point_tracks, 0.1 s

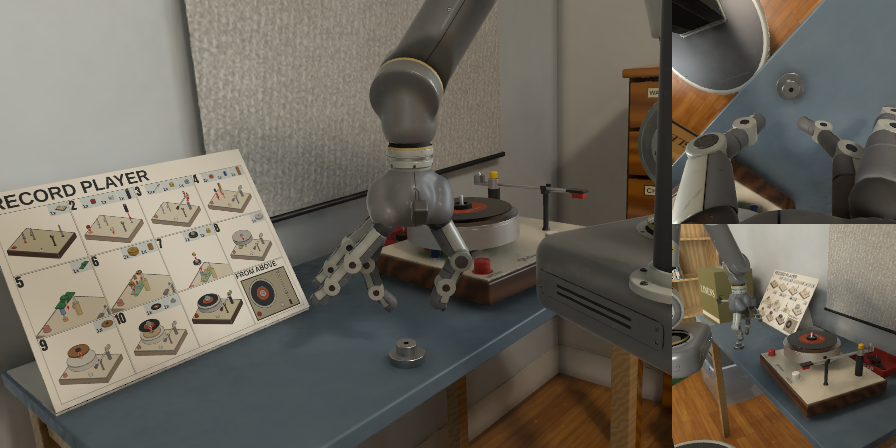R 102 96 867, 4 97 25, -100 3 5, 43, tips 0 -37 176, 30 123 159, 0 29 178, -30 124 157. Base. Camera 390, -9 -97 -24
0: (409.3, 207.8, 0.837)
1: (433.4, 293.2, 0.865)
2: (387.0, 294.2, 0.869)
3: (0.000, -0.037, 0.176)
4: (0.030, 0.123, 0.159)
5: (0.000, 0.029, 0.178)
6: (-0.030, 0.124, 0.157)
base: (0.000, 0.000, 0.000)

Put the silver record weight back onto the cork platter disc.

0: (405.7, 219.2, 0.821)
1: (428.1, 306.2, 0.849)
2: (384.8, 306.9, 0.852)
3: (0.000, -0.035, 0.175)
4: (0.030, 0.125, 0.157)
5: (0.000, 0.028, 0.178)
6: (-0.030, 0.124, 0.158)
